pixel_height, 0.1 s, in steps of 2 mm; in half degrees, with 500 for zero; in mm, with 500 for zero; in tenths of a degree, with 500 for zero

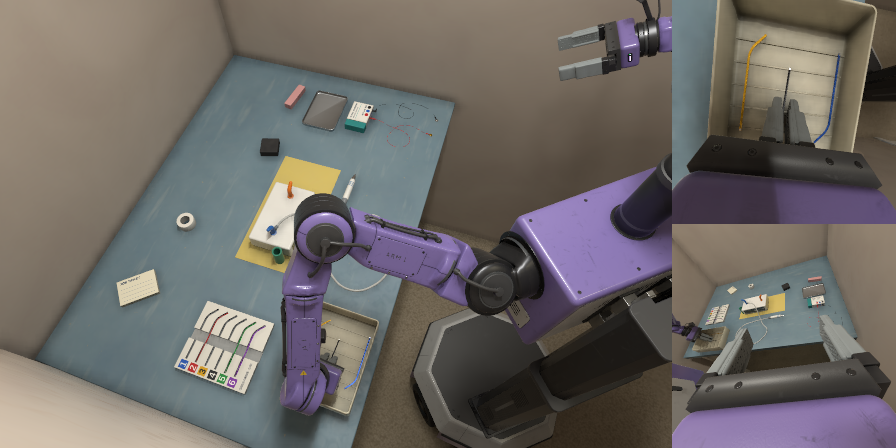R 440 658 748, -88 43 18, 25 11 96, 94. L -65 1069 232, 18 88 44, 92 0 -39, 10. Base. Camera 1894, -4 87 49, 100 5 0

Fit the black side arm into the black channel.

R564056618 L328360411500500500501 B500500500
